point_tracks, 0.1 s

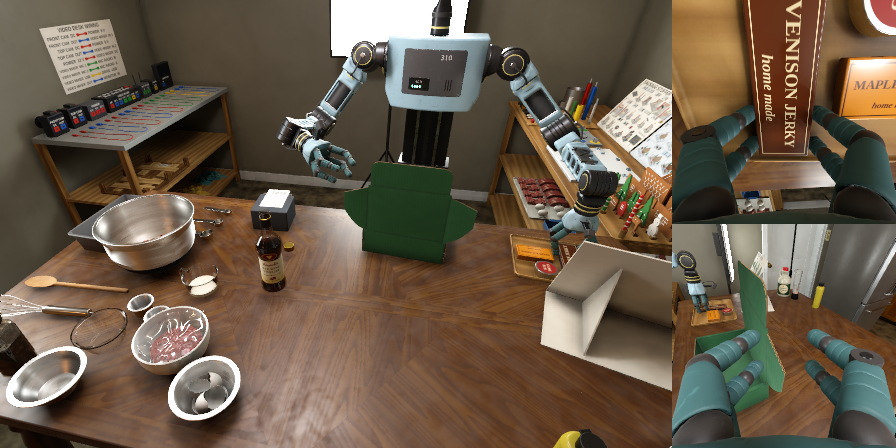R 16 -145 987, 69 59 -43, -69 33 -65, 46, tips 19 -31 131, 19 31 131, -19 31 131, -19 -31 131. L 684 76 1072, 1 82 57, -95 -16 26, 51, tips 19 33 131, 19 -34 131, -19 -34 131, -19 33 131. Base. Camera 1581, -1 -83 -56
0: (311.6, 147.7, 1.039)
1: (348.9, 166.9, 1.008)
2: (332.4, 172.5, 0.966)
3: (0.019, -0.031, 0.131)
4: (0.019, 0.031, 0.131)
5: (-0.019, 0.031, 0.131)
6: (-0.019, -0.031, 0.131)
10: (582.4, 214.5, 1.004)
11: (553.9, 246.5, 1.081)
12: (580.9, 250.8, 1.063)
13: (0.019, 0.033, 0.131)
14: (0.019, -0.034, 0.131)
15: (-0.019, -0.034, 0.131)
16: (-0.019, 0.033, 0.131)
base: (0.000, 0.000, 0.000)

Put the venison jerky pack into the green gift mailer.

0: (311.7, 147.7, 1.038)
1: (348.9, 166.9, 1.008)
2: (332.6, 172.6, 0.965)
5: (-0.019, 0.031, 0.130)
10: (585.9, 204.9, 0.987)
11: (559.5, 238.4, 1.063)
12: (581.2, 242.0, 1.047)
13: (0.019, 0.024, 0.129)
14: (0.019, -0.019, 0.129)
15: (-0.019, -0.018, 0.128)
16: (-0.019, 0.018, 0.128)
